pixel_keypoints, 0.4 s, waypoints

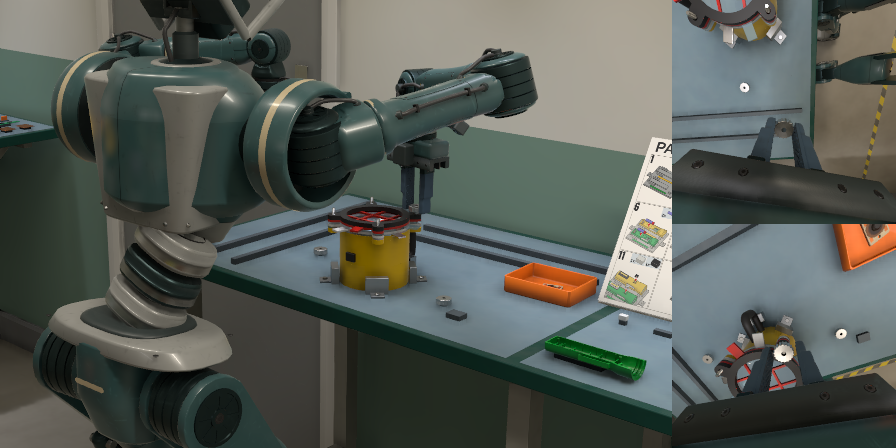R 142 -35 1977, -1 96 28, 63 23 -75, 32. L -121 -114 2042, -1 96 28, -86 14 -49, 24. Base. Camera 659, 1 -96 -28

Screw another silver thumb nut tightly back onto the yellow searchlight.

R581370500564469489593469511 L433308500429406503438405497 B500500500
